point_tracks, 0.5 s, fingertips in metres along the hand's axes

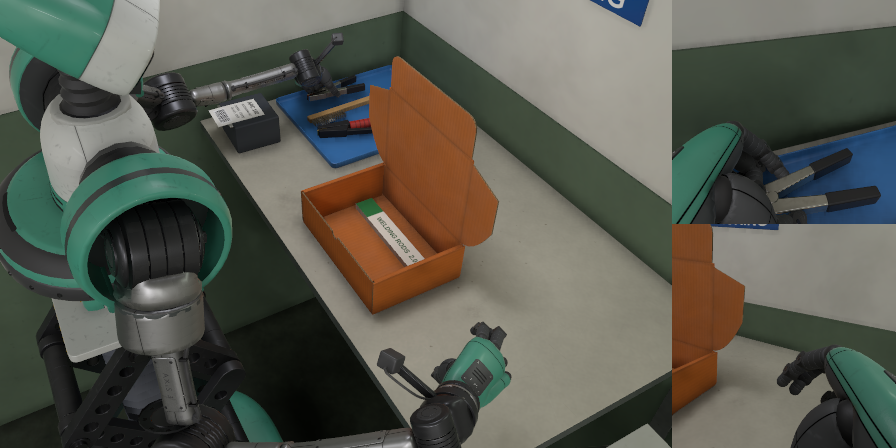R 184 192 992, -2 9 100, 75 -65 8, 66, tips 15 6 124, 24 87 126, 6 88 125, -10 40 66, -22 39 60. L -11 -350 1733, 52 40 76, 48 60 -64, 17, tips 15 -24 124, 15 -69 125, 6 -44 64, -10 -41 57, -21 -41 52. Base. Camera 957, -1 -73 -68
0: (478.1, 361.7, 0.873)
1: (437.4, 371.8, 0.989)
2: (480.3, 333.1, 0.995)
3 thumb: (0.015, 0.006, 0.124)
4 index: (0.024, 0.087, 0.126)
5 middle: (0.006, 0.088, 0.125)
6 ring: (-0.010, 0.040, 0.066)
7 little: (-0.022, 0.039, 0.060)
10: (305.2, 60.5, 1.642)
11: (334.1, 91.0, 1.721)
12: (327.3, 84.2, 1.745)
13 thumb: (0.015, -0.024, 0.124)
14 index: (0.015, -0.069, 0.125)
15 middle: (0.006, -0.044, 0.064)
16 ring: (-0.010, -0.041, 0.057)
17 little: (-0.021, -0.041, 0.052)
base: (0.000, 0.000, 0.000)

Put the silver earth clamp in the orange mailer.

0: (477.9, 361.9, 0.872)
1: (437.1, 372.1, 0.988)
2: (480.3, 333.2, 0.995)
4 index: (0.024, 0.087, 0.125)
6 ring: (-0.010, 0.040, 0.067)
7 little: (-0.021, 0.039, 0.059)
10: (296.6, 46.2, 1.558)
11: (327.2, 80.0, 1.633)
12: (324.3, 75.3, 1.649)
13 thumb: (0.017, -0.048, 0.117)
14 index: (0.018, -0.045, 0.117)
15 middle: (0.006, -0.044, 0.063)
16 ring: (-0.010, -0.043, 0.056)
17 little: (-0.021, -0.042, 0.051)
